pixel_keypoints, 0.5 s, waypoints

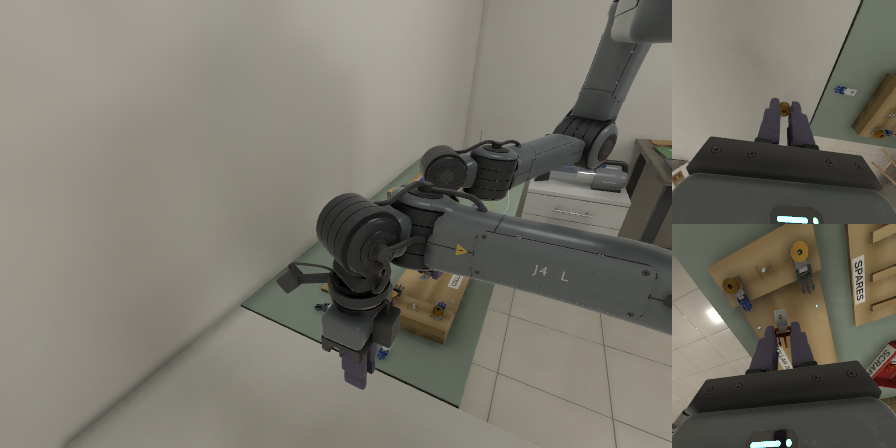R 192 89 663, 4 88 47, -73 -30 62, 21. L 32 193 435, 4 88 47, 50 -43 75, 16. Base. Camera 1279, -4 -88 -47

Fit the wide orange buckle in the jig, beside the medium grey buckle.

R587516454587598470577594447 L521611496526707483519725511 B500500500
